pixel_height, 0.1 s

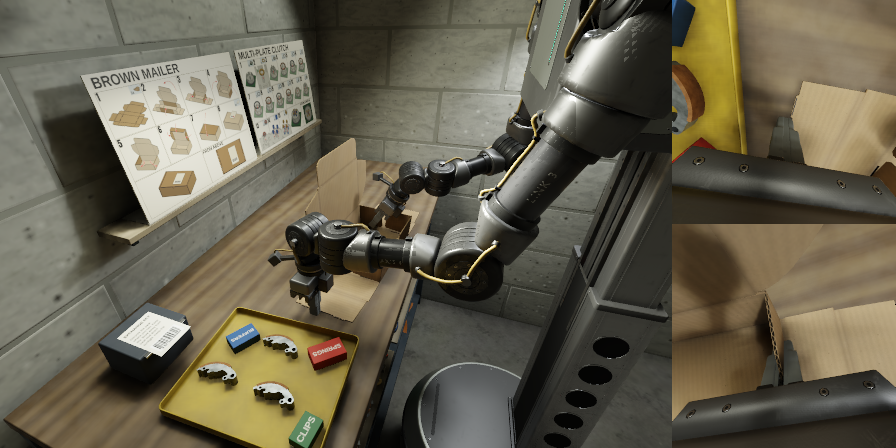R 108 586 965, -47 85 23, 44 0 90, 2. L -64 589 589, 0 100 -1, 46 0 89, 0. Base. Camera 604, -1 52 85, 100 3 0

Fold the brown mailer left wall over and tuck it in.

R372225007500498500498 L314302029502500503500 B500500500
